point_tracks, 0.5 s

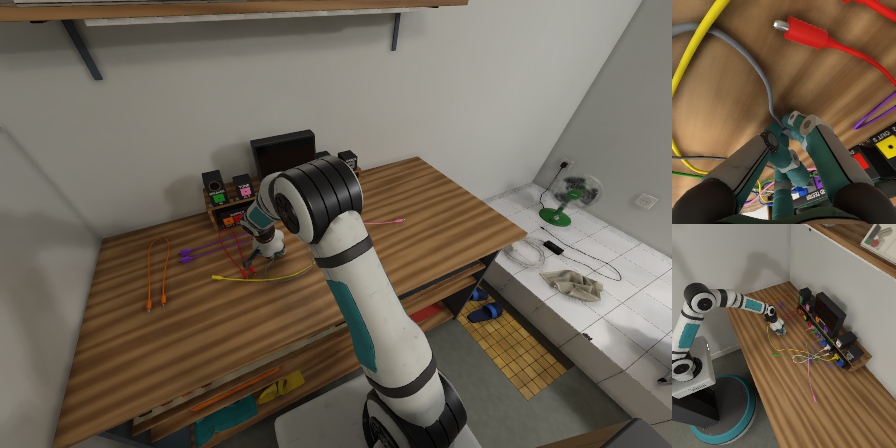R -222 103 942, -2 45 89, -6 -89 45, 22, tips 0 28 100, 11 -4 149, 11 11 149, -10 9 148, -9 -5 148. Base. Camera 735, 0 -73 -68
0: (266.2, 238.1, 0.835)
1: (273.1, 257.0, 0.932)
2: (273.7, 246.0, 0.951)
3: (0.000, 0.028, 0.100)
4: (0.011, -0.004, 0.149)
5: (0.011, 0.011, 0.149)
6: (-0.010, 0.009, 0.148)
7: (-0.009, -0.005, 0.148)
base: (0.000, 0.000, 0.000)

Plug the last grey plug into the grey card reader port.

0: (266.0, 237.2, 0.831)
1: (273.1, 255.4, 0.930)
2: (273.5, 246.3, 0.946)
3: (0.000, 0.028, 0.099)
4: (0.004, -0.001, 0.145)
5: (0.000, 0.011, 0.141)
6: (0.000, 0.014, 0.143)
7: (-0.002, 0.001, 0.142)
